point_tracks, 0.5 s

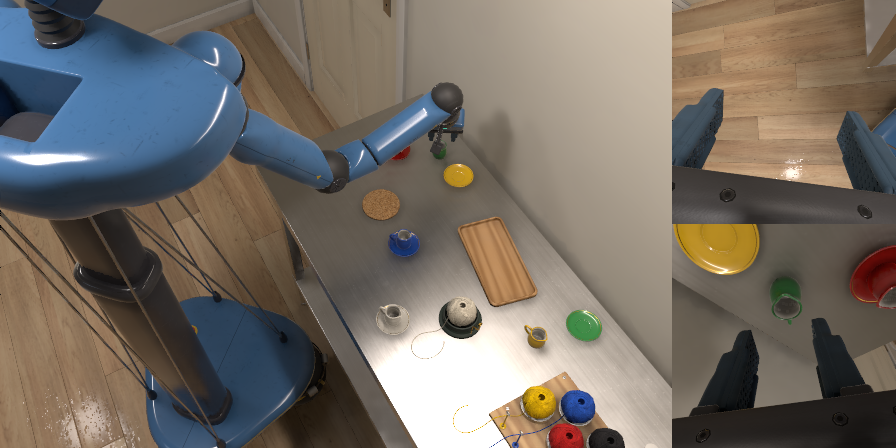R 277 -232 1747, 11 24 97, -99 -6 13, 45. L -395 -278 1870, 36 15 92, 23 94 -24, 94. Base. Camera 1441, -6 -57 -82
0: (443.7, 115.8, 1.631)
1: (454.2, 134.3, 1.743)
2: (428.8, 133.3, 1.751)
10: (168.0, 109.7, 1.760)
11: (196.9, 141.7, 1.857)
12: (189.7, 104.6, 1.884)
base: (0.000, 0.000, 0.000)

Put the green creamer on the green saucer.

0: (442.7, 110.4, 1.701)
1: (453.0, 128.0, 1.813)
2: (428.6, 126.7, 1.821)
10: (167.9, 109.8, 1.760)
11: (196.8, 141.7, 1.857)
12: (189.7, 104.6, 1.884)
